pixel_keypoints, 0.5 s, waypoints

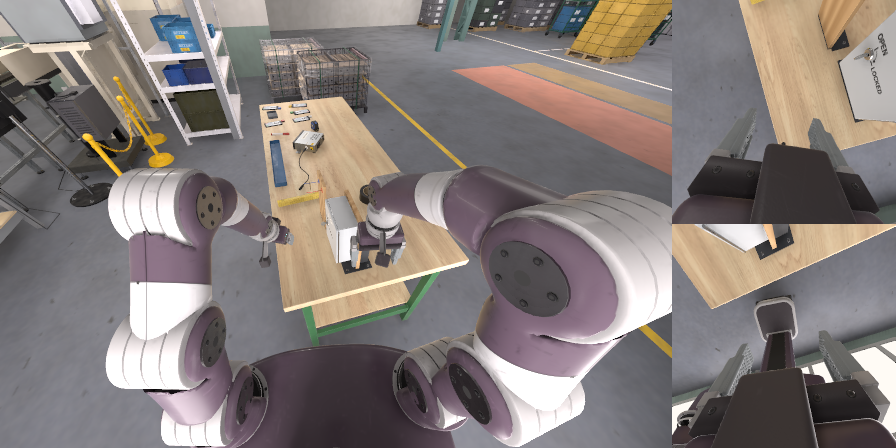R 98 90 578, 0 66 75, 100 -5 5, 94. L -193 48 759, 0 22 98, 98 19 -4, 75. Camera 826, 0 -66 -75

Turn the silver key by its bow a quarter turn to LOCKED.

R543505501 L432514586460515563439508582
